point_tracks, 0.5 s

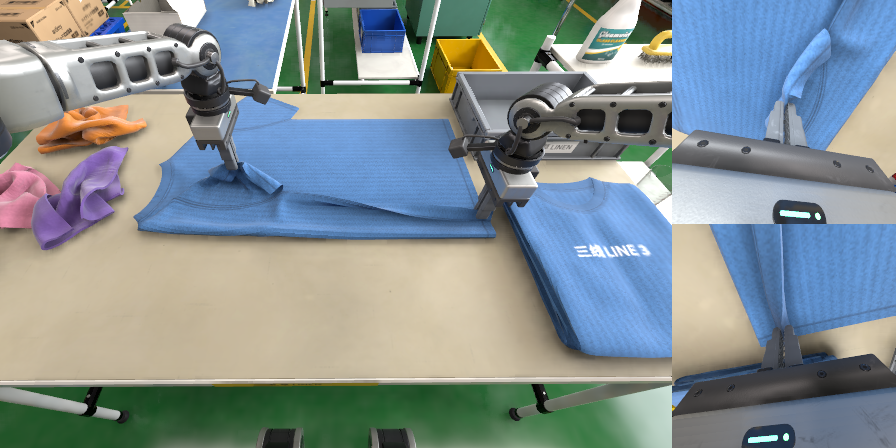R 276 -26 583, 0 60 80, 0 -80 60, 4. L -207 -124 612, 0 60 80, 0 80 -60, 4. Base. Head 0 53. Camera 485, 0 -60 -80
0: (509.7, 160.6, 0.488)
1: (483.1, 214.2, 0.576)
2: (479.5, 204.4, 0.591)
10: (211.3, 105.7, 0.517)
11: (229.5, 164.7, 0.605)
12: (232.0, 156.5, 0.620)
base: (0.000, 0.000, 0.000)
head: (0.001, 0.922)

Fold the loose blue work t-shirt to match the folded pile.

0: (507.5, 162.8, 0.493)
1: (481.2, 214.7, 0.583)
2: (478.2, 206.6, 0.595)
10: (219.2, 119.1, 0.550)
11: (235.6, 171.8, 0.642)
12: (237.9, 162.8, 0.657)
